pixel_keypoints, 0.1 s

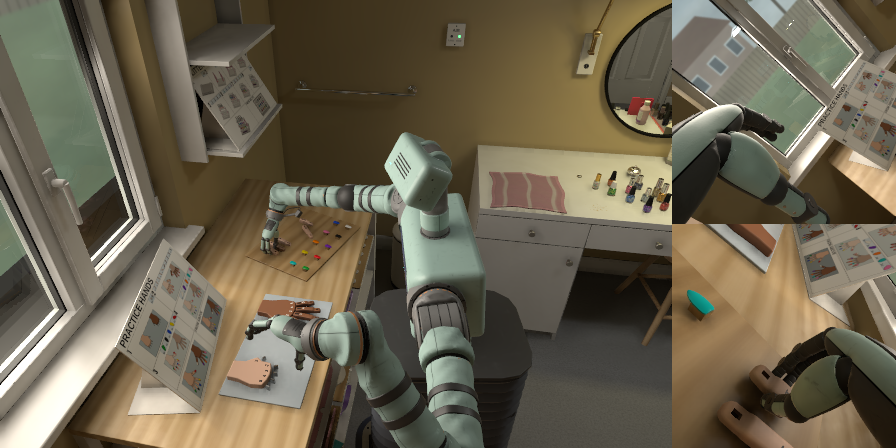R -234 95 1822, 3 82 58, -53 50 -68, 15, tips 13 25 104, 18 53 105, 3 53 105. L -104 219 876, -35 64 69, 82 56 -11, 81, tips 13 10 103, 18 -89 104, 3 -90 105. Base. Camera 1930, -3 -82 -58

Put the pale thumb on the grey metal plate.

R431492487437530485434535490t501510497i500494498m500496498 L460631500t500500500i500500500
